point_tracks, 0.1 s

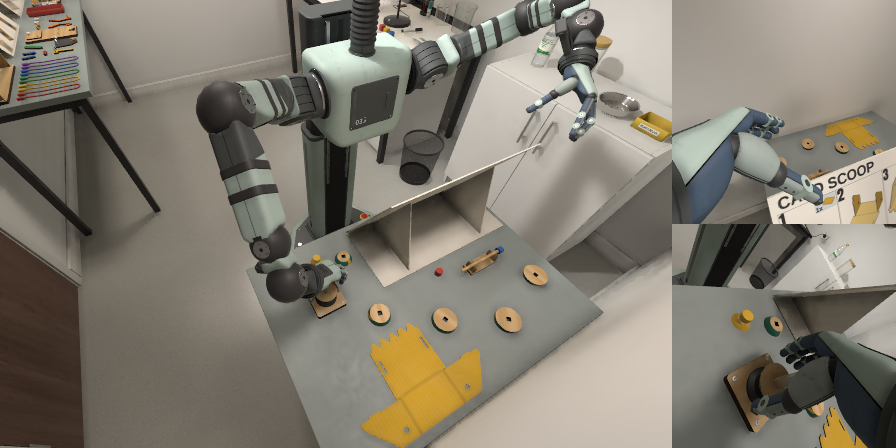R -30 144 710, -2 61 79, 67 -58 46, 63, tips 13 1 105, 17 77 106, 3 77 105, -11 77 103. L 444 -213 630, -62 72 31, -53 -67 52, 81, tips 13 10 103, 18 -89 104, 3 -90 105, -11 -90 102. Base. Camera 701, 2 -61 -79
0: (321.1, 257.9, 0.615)
1: (309.1, 297.6, 0.691)
2: (334.1, 273.4, 0.729)
3: (0.013, 0.001, 0.105)
4: (0.017, 0.077, 0.106)
5: (0.003, 0.077, 0.105)
6: (-0.011, 0.077, 0.103)
10: (603.2, 67.9, 0.593)
11: (530.3, 107.6, 0.657)
12: (574.1, 132.0, 0.604)
13: (0.013, 0.010, 0.103)
14: (0.018, -0.089, 0.104)
15: (0.003, -0.090, 0.105)
16: (-0.011, -0.090, 0.102)
base: (0.000, 0.000, 0.000)

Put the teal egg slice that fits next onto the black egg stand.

0: (320.8, 256.2, 0.609)
1: (308.8, 296.4, 0.685)
2: (334.1, 272.1, 0.723)
5: (0.004, 0.078, 0.105)
6: (-0.011, 0.077, 0.102)
10: (606.1, 64.0, 0.588)
11: (532.2, 104.4, 0.651)
12: (576.6, 128.8, 0.599)
15: (0.003, -0.089, 0.105)
